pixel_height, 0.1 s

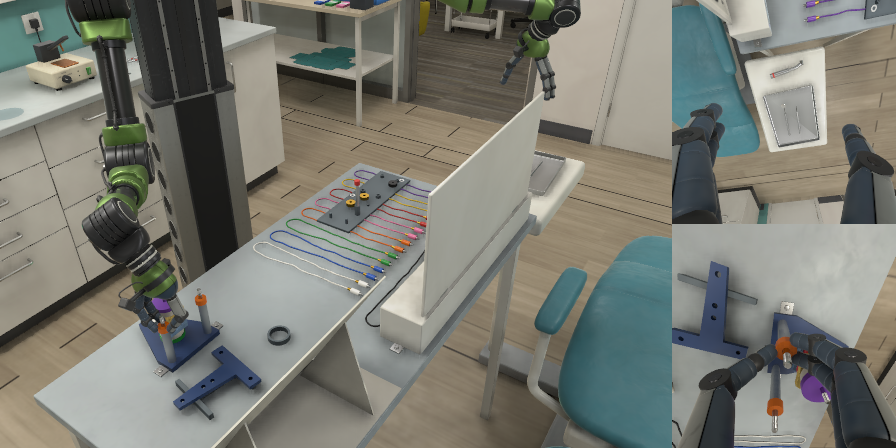R -365 796 857, -4 100 3, -93 -5 37, 13, tips 0 -16 144, 12 15 146, -12 14 146. L 504 595 1553, -1 100 0, -63 -1 77, 126, tips 0 75 145, 12 -74 147, -12 -74 147. Base. Camera 909, -2 55 83, 100 3 0

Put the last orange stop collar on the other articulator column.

R163324112500501500499t500499500i500501500m500501500 L525086314 B500500500
